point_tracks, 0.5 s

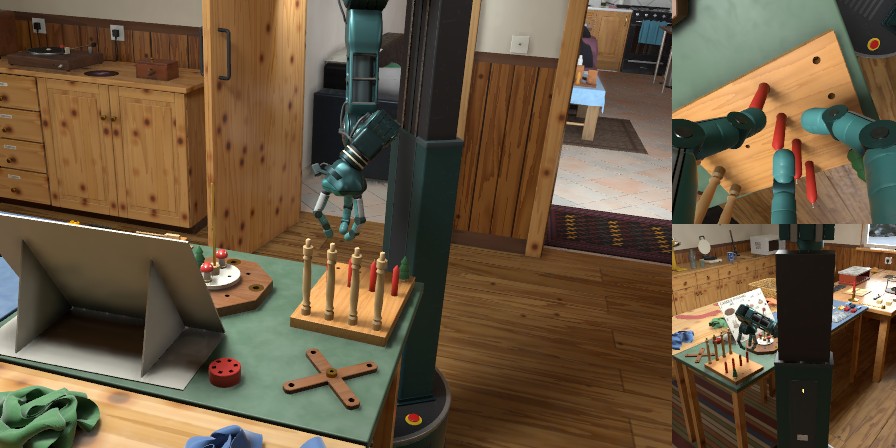R 10 16 1487, -8 94 33, 96 -2 27, 32, tips 0 -24 153, 21 12 152, -21 12 152. Base. Camera 1502, 5 -92 -38
0: (344.0, 178.3, 1.447)
1: (328.5, 230.6, 1.480)
2: (350.9, 230.2, 1.494)
3: (0.000, -0.024, 0.153)
4: (0.021, 0.012, 0.152)
5: (-0.021, 0.012, 0.152)
base: (0.000, 0.000, 0.000)

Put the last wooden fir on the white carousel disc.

0: (399.7, 187.4, 1.445)
1: (384.4, 239.6, 1.480)
2: (405.4, 237.4, 1.498)
3: (0.000, -0.024, 0.152)
4: (0.021, 0.013, 0.152)
